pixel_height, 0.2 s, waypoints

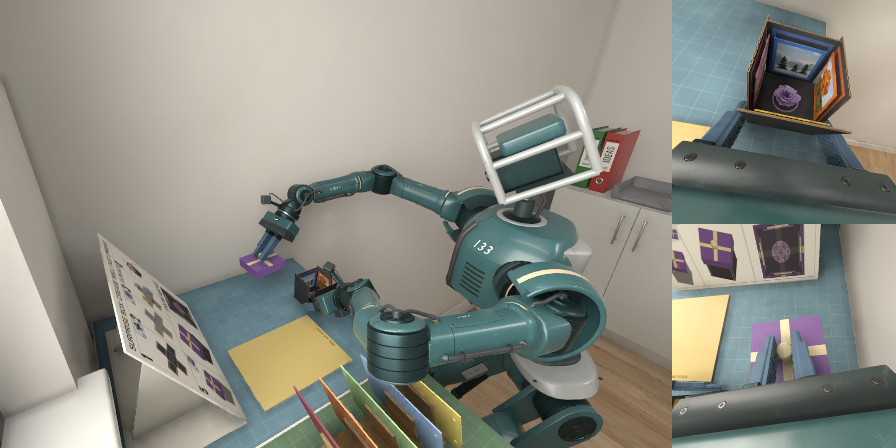R -199 501 855, -50 67 -55, -74 0 67, 18. L -25 606 792, -48 58 65, 80 0 60, 84. Base. Camera 624, 1 42 91, 100 -3 0

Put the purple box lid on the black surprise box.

R269246139500504500482 L320300018500500500490 B500500500
